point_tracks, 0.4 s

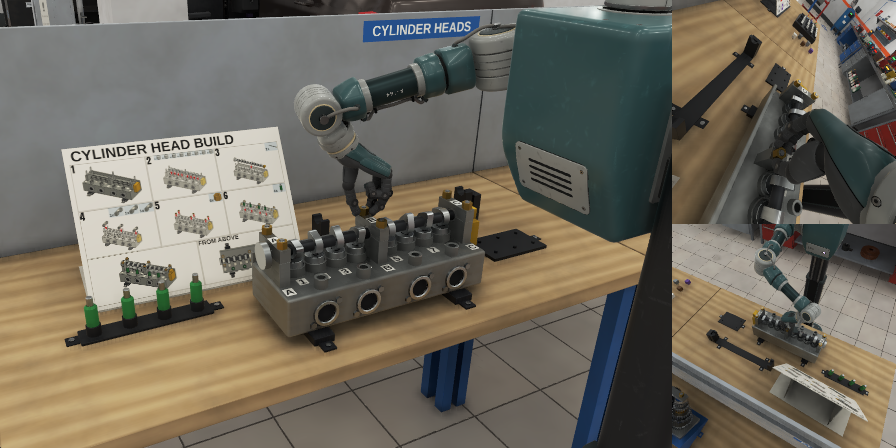R 52 -31 1193, -4 91 41, 92 -13 38, 14, tips 15 32 125, 24 60 126, 7 61 126, -10 41 66, -21 39 59. Base. Camera 640, 3 -91 -42
0: (366.9, 144.5, 1.144)
1: (354.8, 207.7, 1.187)
2: (371.4, 205.4, 1.200)
3: (0.015, 0.032, 0.125)
4: (0.024, 0.060, 0.126)
5: (0.007, 0.061, 0.126)
6: (-0.010, 0.041, 0.066)
7: (-0.021, 0.039, 0.059)
base: (0.000, 0.000, 0.000)

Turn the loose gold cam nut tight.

0: (366.5, 144.3, 1.144)
1: (357.2, 206.1, 1.194)
2: (368.0, 206.4, 1.194)
3: (0.017, 0.045, 0.121)
4: (0.022, 0.052, 0.124)
5: (0.006, 0.055, 0.122)
6: (-0.010, 0.041, 0.064)
7: (-0.021, 0.039, 0.057)
